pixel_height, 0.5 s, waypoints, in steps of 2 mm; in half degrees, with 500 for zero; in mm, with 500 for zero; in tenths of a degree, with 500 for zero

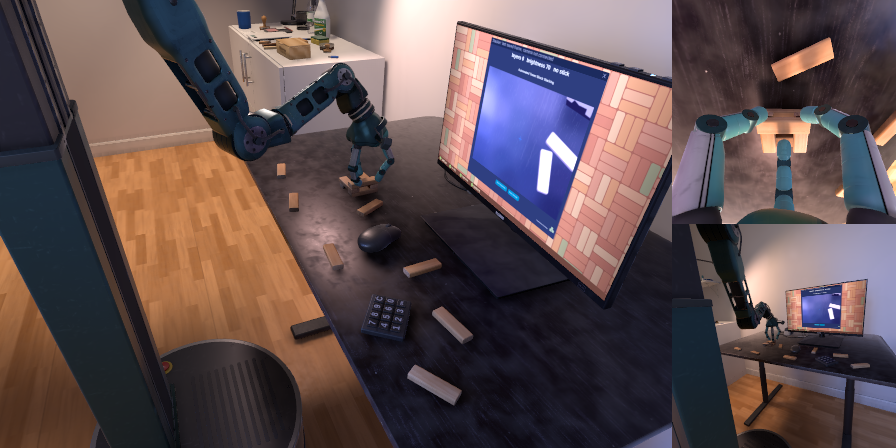R 75 486 966, 1 100 0, -100 1 10, 46, tips 0 -31 152, 27 15 152, -28 16 152. Base. Camera 1282, 0 55 84, 100 0 0

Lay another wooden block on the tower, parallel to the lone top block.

R373183414500523501499t500500500i500500500m500500500 B500500500
